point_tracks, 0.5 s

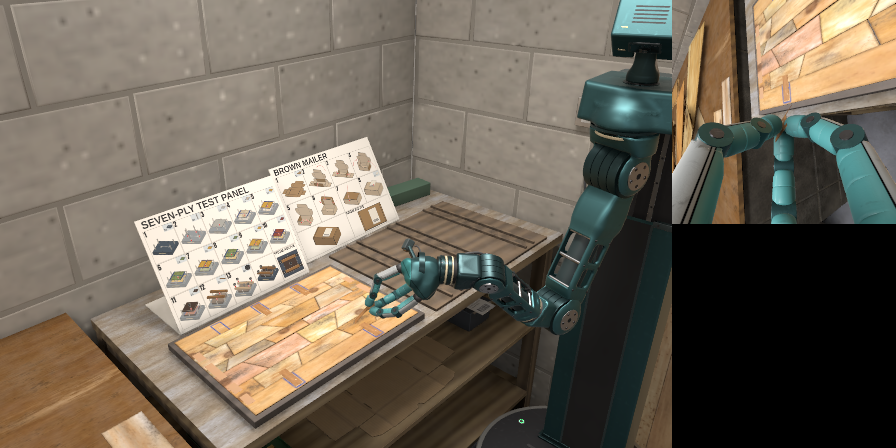R 81 171 1219, -80 54 26, 60 77 23, 3, tips 0 -11 152, 8 5 152, -8 5 152. Base. Camera 867, -3 -90 -44
0: (421.4, 275.0, 1.188)
1: (370.3, 300.5, 1.216)
2: (376.7, 308.7, 1.222)
3: (0.000, -0.011, 0.152)
4: (0.008, 0.005, 0.152)
5: (-0.008, 0.005, 0.152)
base: (0.000, 0.000, 0.000)

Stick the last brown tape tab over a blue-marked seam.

0: (420.4, 276.3, 1.187)
1: (369.5, 302.1, 1.215)
2: (375.6, 309.8, 1.221)
3: (0.000, -0.010, 0.151)
4: (0.008, 0.005, 0.151)
5: (-0.007, 0.004, 0.151)
base: (0.086, 0.000, -0.003)
